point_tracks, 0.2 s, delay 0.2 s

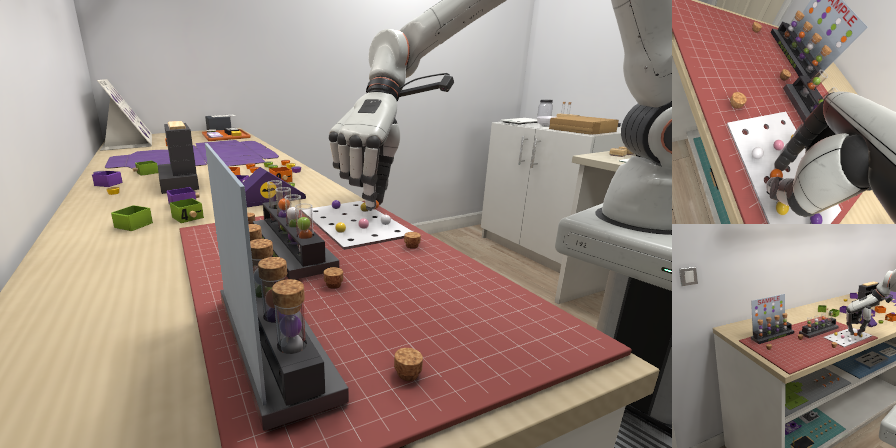R 71 -50 782, 1 95 33, -49 29 -82, 2, tips 21 48 177, 23 81 178, 9 61 95, -14 58 84, -30 58 76. Camera 277, -2 -94 -35
0: (374.1, 132.0, 0.743)
1: (375.2, 195.3, 0.791)
2: (370.4, 198.0, 0.773)
3: (0.021, 0.048, 0.177)
4: (0.023, 0.081, 0.178)
5: (0.009, 0.061, 0.095)
6: (-0.014, 0.058, 0.084)
7: (-0.030, 0.058, 0.076)

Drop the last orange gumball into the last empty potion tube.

0: (338.9, 102.7, 0.704)
1: (342.1, 171.2, 0.751)
2: (336.7, 173.4, 0.735)
3: (0.022, 0.059, 0.174)
4: (0.024, 0.071, 0.175)
5: (0.010, 0.063, 0.090)
6: (-0.014, 0.059, 0.081)
7: (-0.030, 0.059, 0.073)
